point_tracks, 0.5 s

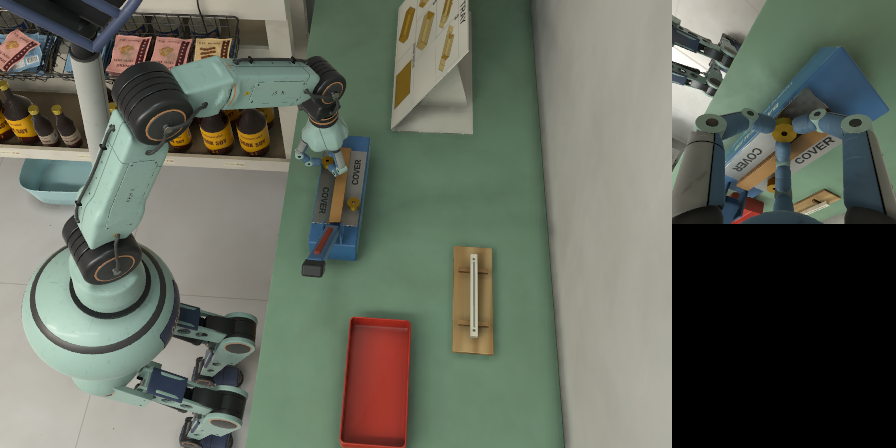R -18 -131 1574, 4 55 84, 100 -9 1, 21, tips 0 -19 132, 16 10 132, -17 8 132. Base. Camera 1334, -4 -54 -84
0: (323.6, 126.5, 1.473)
1: (317.1, 163.6, 1.574)
2: (335.9, 162.0, 1.574)
3: (0.000, -0.019, 0.132)
4: (0.016, 0.010, 0.132)
5: (-0.017, 0.008, 0.132)
base: (0.000, 0.000, 0.000)

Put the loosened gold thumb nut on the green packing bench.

0: (323.5, 126.0, 1.473)
1: (324.0, 166.7, 1.567)
2: (328.7, 157.9, 1.580)
3: (0.000, -0.014, 0.129)
4: (0.008, 0.004, 0.127)
5: (-0.007, 0.005, 0.127)
